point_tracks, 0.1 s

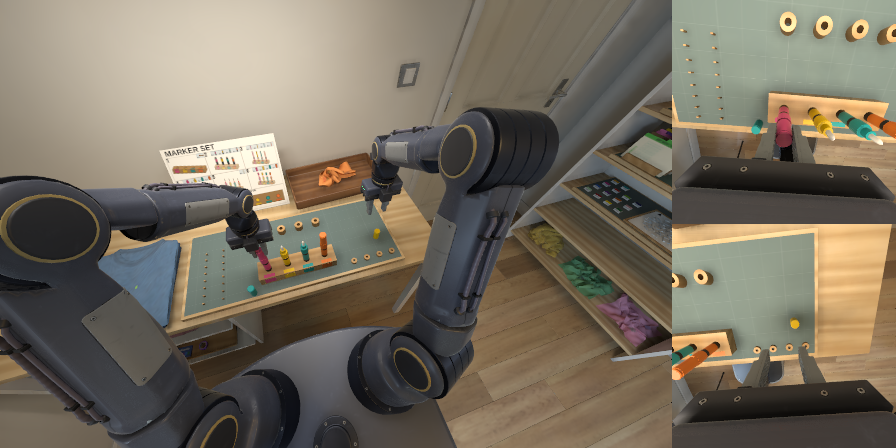R 133 -50 733, 0 61 79, 96 -22 17, 40. L -231 85 680, 0 61 79, 96 -23 17, 21. Base. Camera 758, 0 -61 -79
0: (381.5, 179.8, 0.639)
1: (367.0, 209.8, 0.728)
2: (384.1, 205.9, 0.739)
10: (246.4, 227.8, 0.585)
11: (265.8, 249.5, 0.684)
12: (252.0, 252.8, 0.677)
base: (0.000, 0.000, 0.000)

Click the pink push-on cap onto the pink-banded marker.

0: (381.6, 179.9, 0.638)
1: (367.1, 209.9, 0.728)
2: (384.1, 205.9, 0.738)
10: (246.4, 227.8, 0.585)
11: (269.0, 248.7, 0.685)
12: (248.7, 253.7, 0.675)
